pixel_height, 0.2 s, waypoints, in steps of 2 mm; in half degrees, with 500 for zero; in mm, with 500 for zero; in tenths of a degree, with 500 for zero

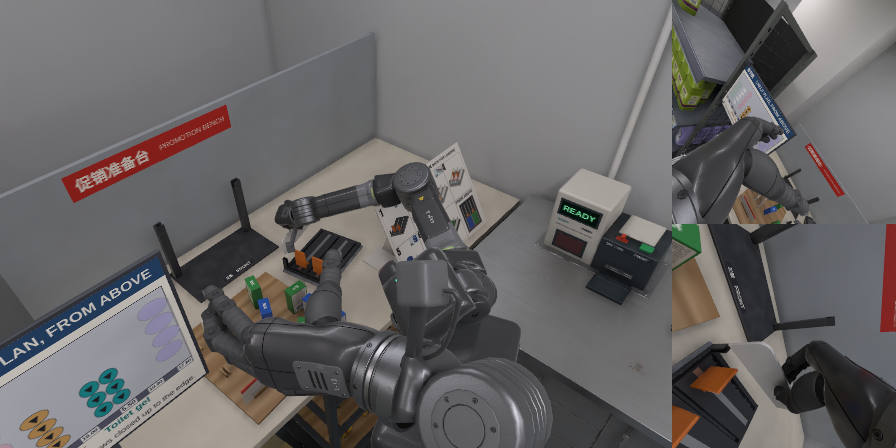R -180 973 1135, 25 81 52, -90 0 43, 0, tips 15 38 124, 24 52 125, 6 53 125, -10 43 56, -22 42 51. L -77 331 311, -27 18 94, 95 -11 29, 96, tips 15 12 123, 21 -106 124, 4 -106 125, -13 -107 122, -28 -104 102. Base. Camera 1999, -4 65 76, 100 6 0

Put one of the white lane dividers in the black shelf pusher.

R301221511501510500500t501509497i498493497m500496498r500500500l500500500 L274279834t500500500m500500500 B500500500
